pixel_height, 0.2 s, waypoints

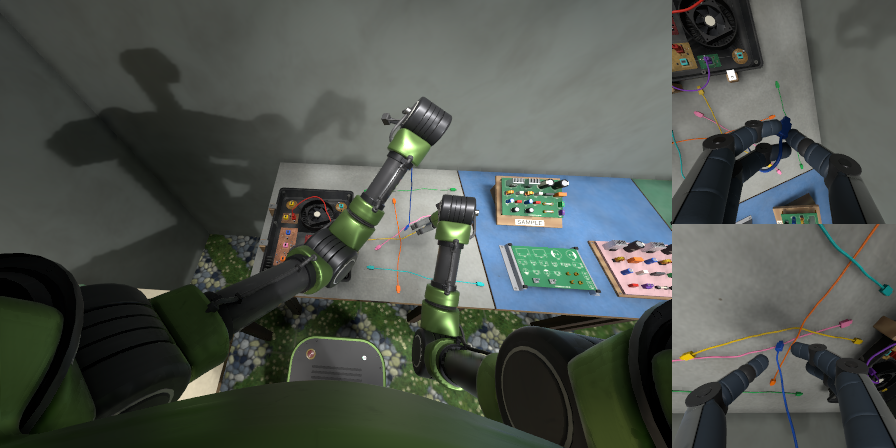R 301 695 412, -26 94 23, -89 -14 -43, 32, tips 0 -26 145, 12 16 147, -12 31 146. L 190 486 559, -6 94 34, 35 -30 89, 0, tips 0 10 146, 12 -11 144, -12 1 138. Base. Camera 802, 0 85 52, 100 0 0

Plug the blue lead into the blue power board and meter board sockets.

R421226097500503504501t500500500i500500500m500499500 L398149316t500480491i500522488m500504498 B500500500
